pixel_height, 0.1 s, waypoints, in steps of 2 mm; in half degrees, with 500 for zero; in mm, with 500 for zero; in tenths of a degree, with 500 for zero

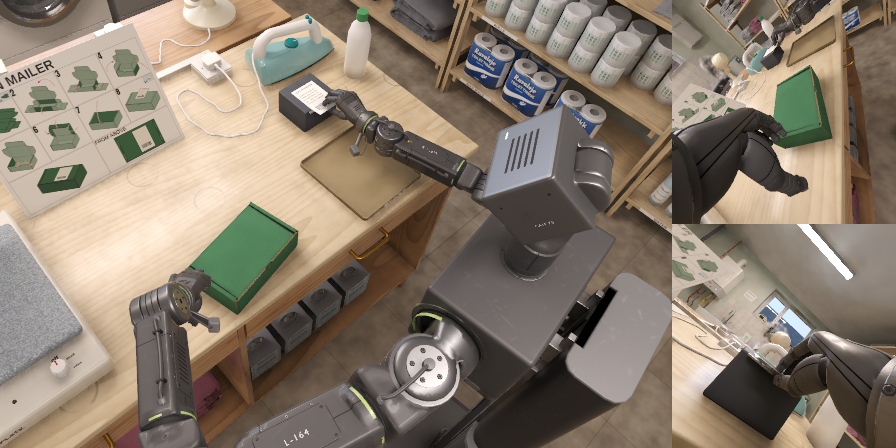R 66 1007 1052, -55 61 56, -43 -79 43, 0, tips 13 38 103, 18 50 105, 4 51 104, -11 48 102, -23 47 92. L -178 948 444, 0 100 0, -12 0 -99, 60, tips 13 -3 104, 17 -76 105, 3 -76 105, -10 -76 102, -23 -78 91. Base. Camera 1945, 7 83 56, 100 -9 0

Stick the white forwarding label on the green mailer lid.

R332106475499500500500t501507497i500491497m500496498r500496499l500500500 L199303499500500500499t500501500i500500500m500500500r500500500l500500500 B500500500
